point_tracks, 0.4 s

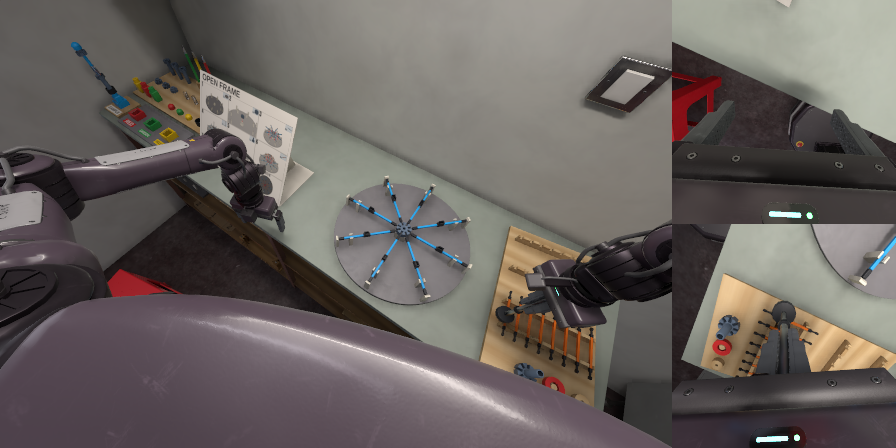R 410 172 533, 0 51 86, -3 -86 51, 9. L -219 -3 763, 0 51 86, 96 23 -13, 110. Base. Camera 1485, 0 -51 -86
0: (576.5, 288.1, 0.429)
1: (532.7, 311.6, 0.525)
2: (526.9, 297.6, 0.540)
10: (250.8, 198.7, 0.659)
11: (282.5, 227.1, 0.754)
12: (242.6, 217.3, 0.771)
base: (0.000, 0.000, 0.000)

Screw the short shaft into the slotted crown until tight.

0: (512.1, 234.6, 0.470)
1: (482.6, 262.9, 0.569)
2: (477.5, 255.1, 0.579)
10: (250.7, 198.7, 0.659)
11: (282.4, 227.0, 0.754)
12: (242.5, 217.3, 0.772)
